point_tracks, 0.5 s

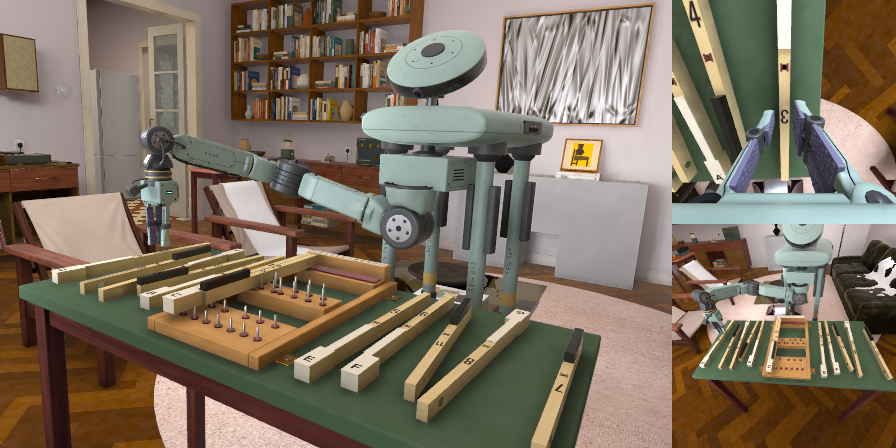R -446 35 1229, -3 98 17, -79 -13 60, 24. Base. Camera 1229, 4 -98 -18
0: (158.2, 190.0, 1.208)
1: (165.0, 238.2, 1.215)
2: (154.9, 235.7, 1.242)
base: (0.000, 0.000, 0.000)

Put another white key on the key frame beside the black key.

0: (158.0, 191.6, 1.208)
1: (164.5, 239.8, 1.216)
2: (154.5, 237.1, 1.243)
